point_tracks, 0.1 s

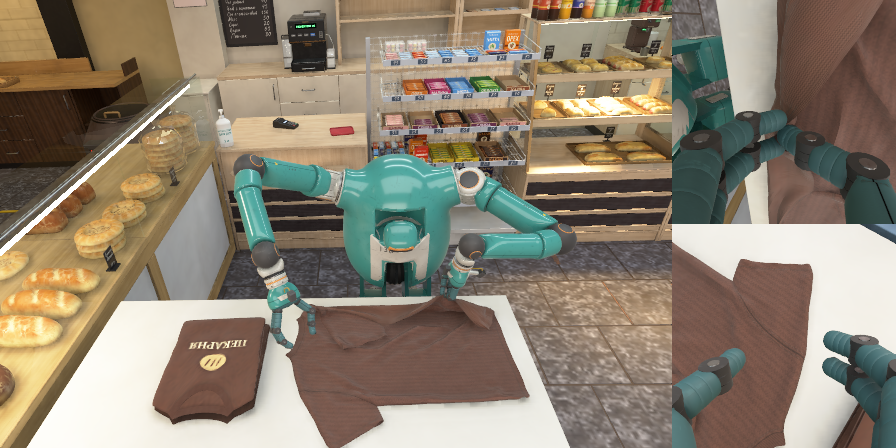R -96 298 1185, 38 92 3, -80 35 -49, 59, tips 0 -39 145, 12 38 146, -12 38 147. L 351 222 1415, -12 69 72, -4 72 -69, 0, tips 0 4 141, 12 -6 144, -12 -6 144. Base. Camera 1910, -5 -84 -54
0: (281.3, 293.6, 1.181)
1: (311.1, 328.2, 1.204)
2: (286.0, 342.2, 1.165)
3: (0.000, -0.039, 0.145)
4: (0.012, 0.038, 0.146)
5: (-0.012, 0.038, 0.147)
10: (457.5, 269.9, 1.329)
11: (445.8, 295.6, 1.408)
12: (445.0, 290.4, 1.422)
13: (0.000, 0.004, 0.141)
14: (0.012, -0.006, 0.144)
15: (-0.012, -0.006, 0.144)
base: (0.000, 0.000, 0.000)

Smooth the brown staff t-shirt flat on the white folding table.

0: (281.3, 293.7, 1.181)
1: (311.2, 328.2, 1.204)
2: (286.0, 342.4, 1.165)
3: (0.000, -0.040, 0.145)
10: (457.6, 267.9, 1.329)
11: (445.1, 293.4, 1.409)
12: (444.4, 288.2, 1.423)
13: (0.000, -0.013, 0.132)
14: (0.012, 0.010, 0.136)
15: (-0.012, 0.010, 0.136)
